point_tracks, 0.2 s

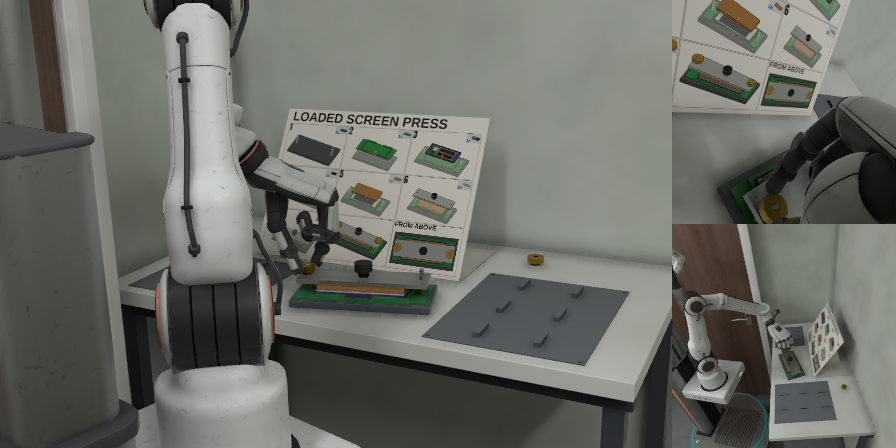R -47 58 1451, 9 95 29, 95 -17 26, 7, tips 10 45 177, 32 84 178, 10 63 98, -14 59 89, -30 58 79. Base. Camera 519, -3 -96 -27
0: (299.2, 188.2, 1.416)
1: (298.7, 259.2, 1.448)
2: (314.4, 256.2, 1.454)
3: (0.010, 0.045, 0.177)
4: (0.032, 0.084, 0.178)
5: (0.010, 0.063, 0.098)
6: (-0.014, 0.059, 0.089)
7: (-0.030, 0.058, 0.079)
base: (0.000, 0.000, 0.000)

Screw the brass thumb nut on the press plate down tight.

0: (299.2, 188.3, 1.416)
1: (300.7, 258.8, 1.448)
2: (312.3, 256.7, 1.454)
3: (0.025, 0.057, 0.174)
4: (0.025, 0.073, 0.174)
